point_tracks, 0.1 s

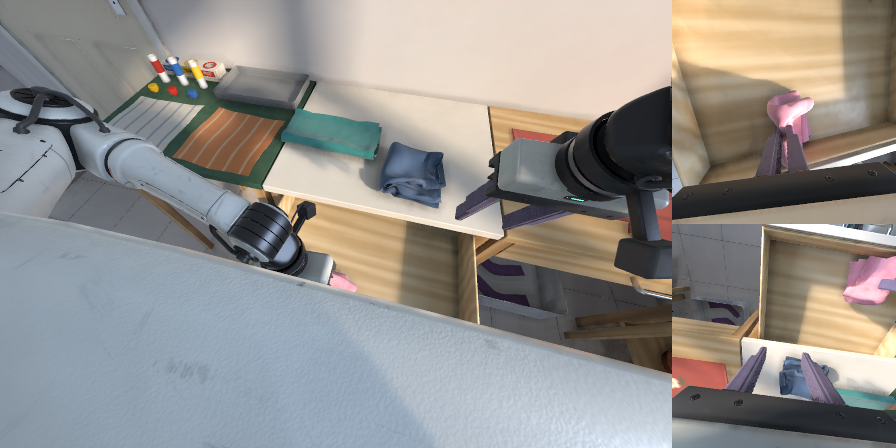R 245 -12 366, 7 23 97, -97 -22 12, 64. L -41 147 499, 21 53 82, 95 10 -31, 9. Base. Head 14 60. Camera 1275, 0 -50 -87
0: (547.6, 187.3, 0.249)
1: (512.3, 221.1, 0.360)
2: (458.4, 210.1, 0.371)
10: (298.3, 269.8, 0.400)
11: (322.9, 290.4, 0.494)
12: (310.7, 287.8, 0.503)
base: (0.000, 0.000, 0.000)
head: (0.251, 1.051)

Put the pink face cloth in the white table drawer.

0: (547.9, 187.1, 0.249)
1: (512.5, 221.0, 0.360)
2: (458.6, 210.0, 0.370)
10: (289.9, 269.8, 0.413)
11: (316.3, 289.9, 0.506)
12: (306.2, 287.9, 0.515)
head: (0.249, 1.049)
